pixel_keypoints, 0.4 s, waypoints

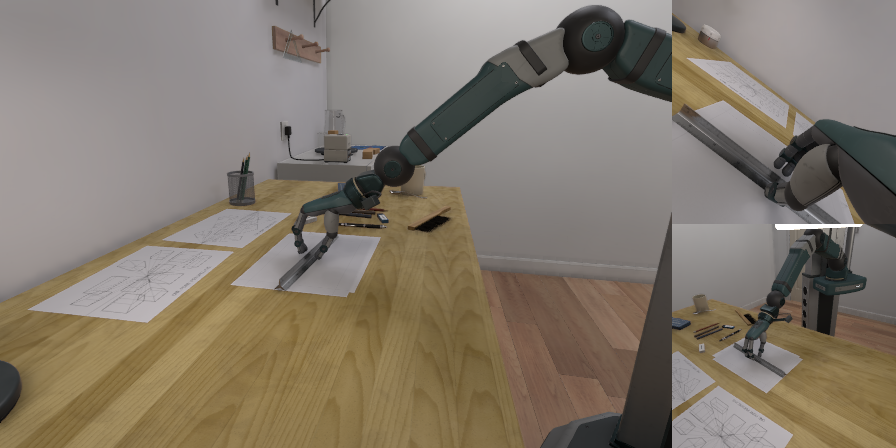R -52 52 822, -25 93 26, -92 -32 24, 20, tips 15 28 125, 21 64 125, 4 64 126. Camera 309, -1 -96 -29

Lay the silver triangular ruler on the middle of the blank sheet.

R492421482490513480465501485t500492500i500510500m500510500
